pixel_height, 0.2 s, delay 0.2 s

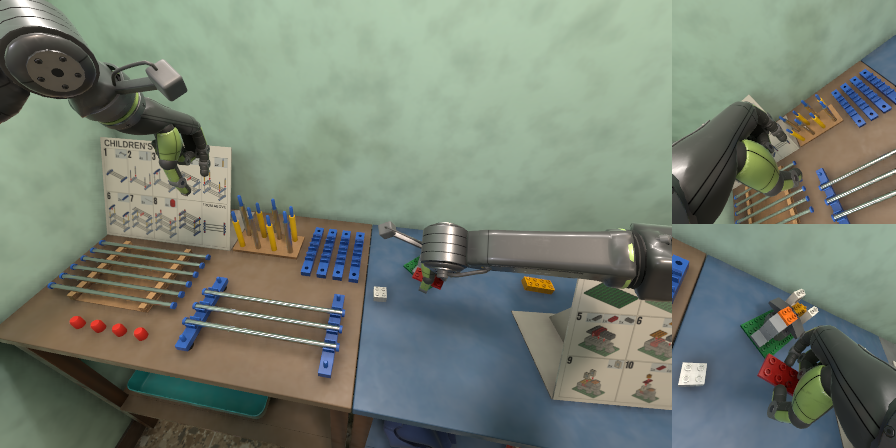R 208 492 385, -1 100 -1, 55 1 84, 16, tips 17 25 107, 17 67 108, 6 45 62, -10 42 56, -22 42 51. L -234 234 392, 0 100 0, -17 0 -99, 25, tips 15 -19 125, 15 -75 125, 6 -44 74, -10 -40 67, -21 -39 59. Base. Camera 597, 0 65 76, 100 0 0

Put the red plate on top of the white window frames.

R443244131500525499485t500510496i502488495m500499501r500500500l500500500 L193177363500500500501t500500500i501500500m500500500r500500500l500500500 B500500500
